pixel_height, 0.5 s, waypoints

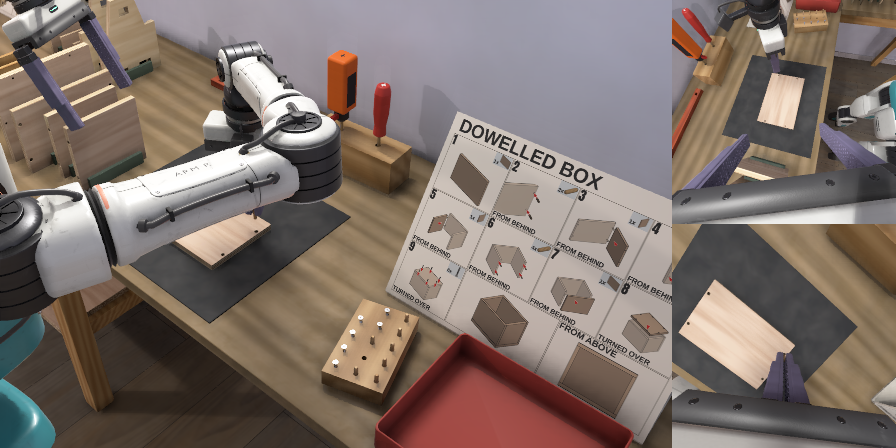R -127 747 923, 0 100 0, 99 0 -16, 4. L -374 596 1002, 41 90 -14, -32 0 -95, 128. Base. Camera 812, 1 65 76, 100 -1 0

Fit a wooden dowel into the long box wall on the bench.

R255220035500500500496 L098099216 B500500500
